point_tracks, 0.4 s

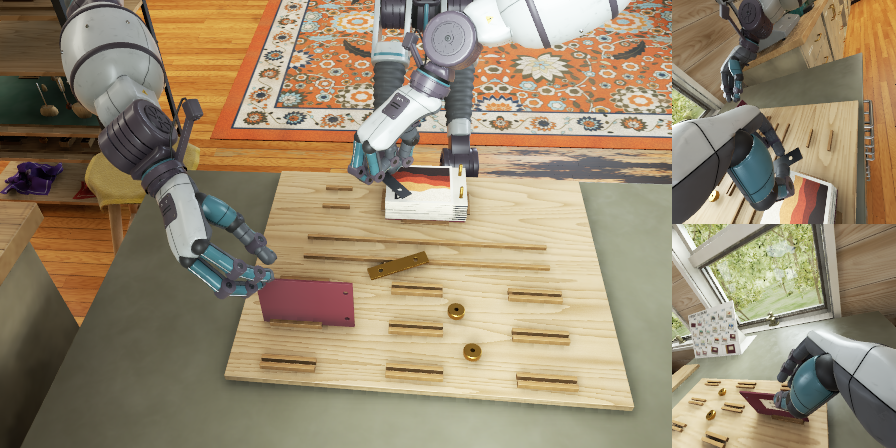R -104 57 851, 80 49 36, -12 70 -70, 16, tips 22 40 153, 30 77 155, 5 76 154. L 83 -80 1052, 5 72 69, 82 -43 38, 5, tips 24 -39 133, 27 -75 135, 9 -55 79. Base. Camera 772, -5 -71 -70
0: (183.6, 221.4, 0.808)
1: (262.6, 254.2, 0.864)
2: (257.3, 273.7, 0.838)
3: (0.022, 0.040, 0.153)
4: (0.030, 0.077, 0.155)
5: (0.005, 0.076, 0.154)
10: (383.2, 118.1, 0.968)
11: (388.9, 173.7, 1.056)
12: (377.3, 179.6, 1.047)
13: (0.024, -0.039, 0.133)
14: (0.027, -0.075, 0.135)
15: (0.009, -0.055, 0.079)
base: (0.000, 0.000, 0.000)

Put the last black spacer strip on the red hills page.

0: (183.5, 221.7, 0.808)
1: (262.5, 254.3, 0.864)
2: (257.1, 274.0, 0.838)
5: (0.005, 0.077, 0.154)
10: (421.7, 113.0, 0.972)
11: (424.2, 169.9, 1.058)
12: (413.4, 172.6, 1.055)
13: (0.025, -0.048, 0.130)
14: (0.028, -0.067, 0.131)
